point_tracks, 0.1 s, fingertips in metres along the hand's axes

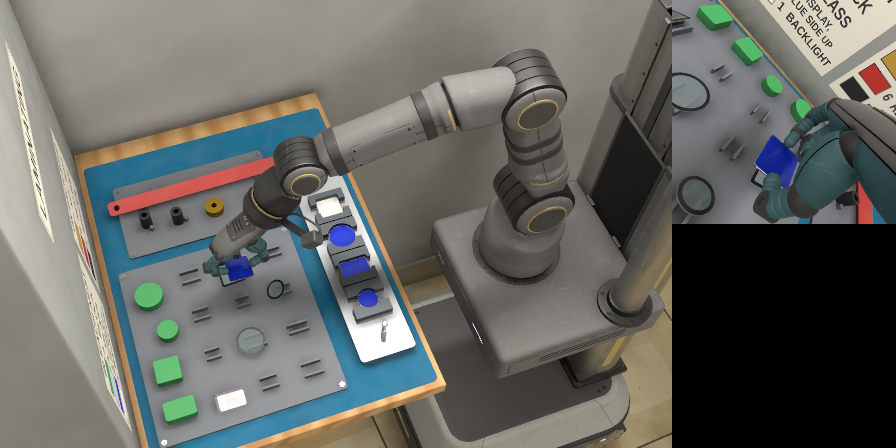R -144 67 1290, 0 55 83, -94 27 -18, 19, tips 14 17 91, 14 60 92, 6 37 54. Base. Camera 1980, 0 -55 -83
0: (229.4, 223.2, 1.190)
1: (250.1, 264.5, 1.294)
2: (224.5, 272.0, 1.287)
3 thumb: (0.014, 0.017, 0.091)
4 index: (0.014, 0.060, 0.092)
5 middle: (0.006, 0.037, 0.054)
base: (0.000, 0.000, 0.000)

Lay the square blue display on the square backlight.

0: (270.6, 192.9, 1.219)
1: (283.5, 236.8, 1.321)
2: (268.0, 241.4, 1.317)
3 thumb: (0.014, 0.019, 0.090)
4 index: (0.014, 0.056, 0.090)
